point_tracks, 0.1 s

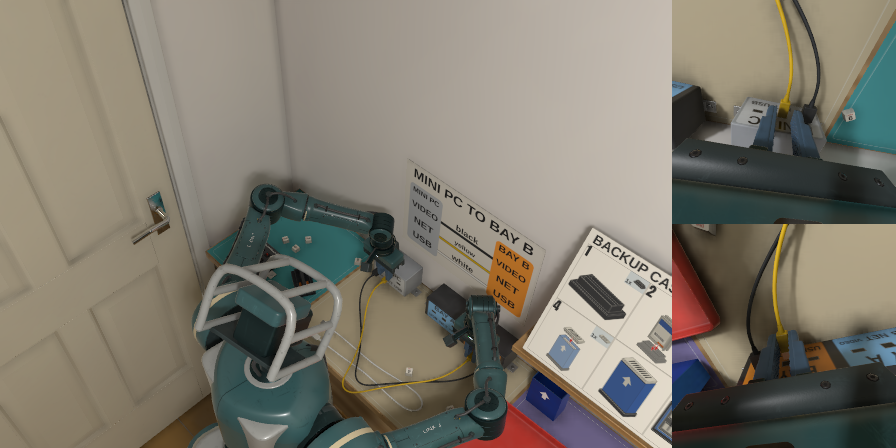R 350 338 1902, 3 67 74, -68 -53 50, 13. L 137 136 2056, 9 61 78, -68 -53 50, 20. Base. Camera 2500, -3 -67 -75
0: (476.3, 327.9, 1.813)
1: (475.9, 358.2, 1.893)
2: (466.0, 350.3, 1.910)
10: (382.2, 246.5, 1.962)
11: (379.1, 267.8, 2.066)
12: (389.3, 275.9, 2.046)
base: (0.000, 0.000, 0.000)

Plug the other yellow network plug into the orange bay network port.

0: (476.3, 328.0, 1.813)
1: (474.0, 356.7, 1.897)
2: (467.9, 351.9, 1.907)
10: (381.6, 242.7, 1.947)
11: (378.4, 264.4, 2.051)
12: (388.7, 272.6, 2.031)
